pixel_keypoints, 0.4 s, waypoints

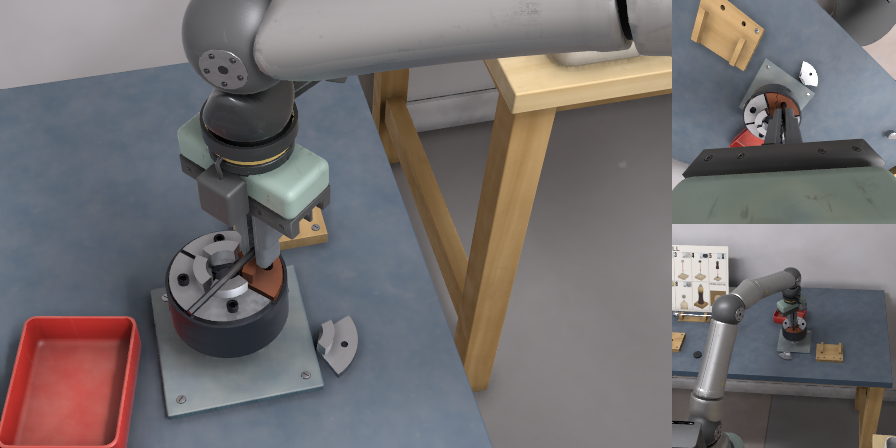R -62 19 806, 0 64 77, 79 47 -39, 4. Camera 768, 1 -64 -77

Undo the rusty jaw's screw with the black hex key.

R422383499419537491442531507
